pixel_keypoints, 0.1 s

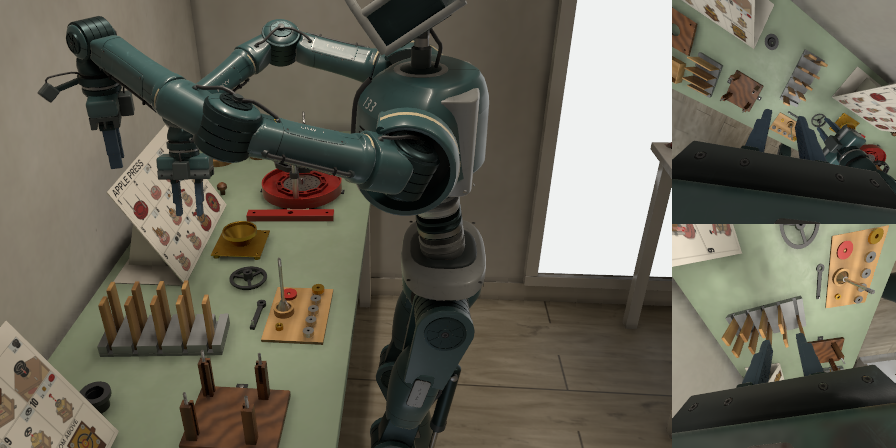R -319 -31 1446, 3 95 30, 100 -1 -5, 34. L -389 -119 1175, 3 86 50, -22 -48 85, 34. Base. Camera 973, -4 -86 -51

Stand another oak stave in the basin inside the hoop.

R344434493336515490360514490 L267301500 B500500500
